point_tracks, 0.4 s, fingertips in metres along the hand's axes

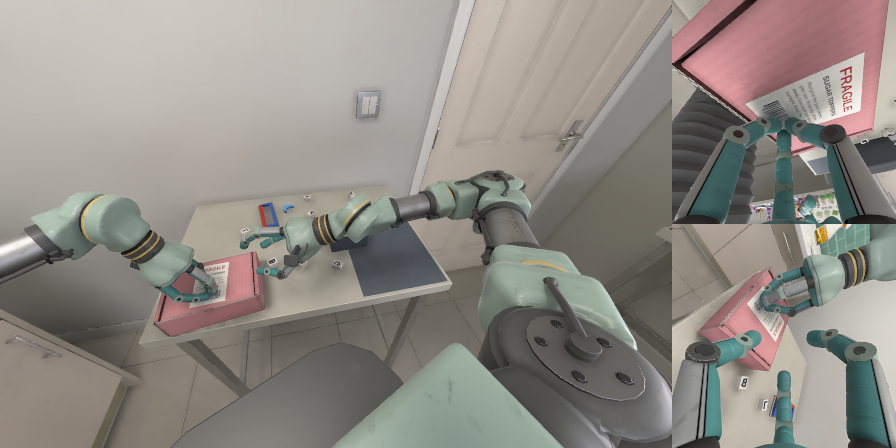R -171 64 495, -91 31 26, -28 -95 17, 60, tips 0 -38 147, 33 19 147, -33 19 146. L -295 153 516, 34 68 65, -31 -57 76, 4, tips 0 10 146, 8 -7 147, -9 -5 146. Base. Camera 1405, 0 -75 -67
0: (305.3, 235.4, 0.464)
1: (261.6, 269.4, 0.489)
2: (253.8, 234.6, 0.502)
3 thumb: (0.000, -0.038, 0.147)
4 index: (0.033, 0.019, 0.147)
5 middle: (-0.033, 0.019, 0.146)
10: (163.0, 259.4, 0.438)
11: (207.4, 285.3, 0.525)
12: (206.0, 293.7, 0.506)
13 thumb: (0.000, 0.010, 0.146)
14 index: (0.008, -0.007, 0.147)
15 middle: (-0.009, -0.005, 0.146)
base: (0.000, 0.000, 0.000)

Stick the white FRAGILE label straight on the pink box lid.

0: (305.4, 235.3, 0.465)
1: (261.8, 269.2, 0.490)
2: (254.0, 234.4, 0.503)
10: (165.0, 262.7, 0.443)
11: (208.6, 288.0, 0.530)
12: (207.2, 296.3, 0.512)
13 thumb: (0.000, 0.010, 0.147)
14 index: (0.008, -0.005, 0.147)
15 middle: (-0.008, -0.005, 0.147)
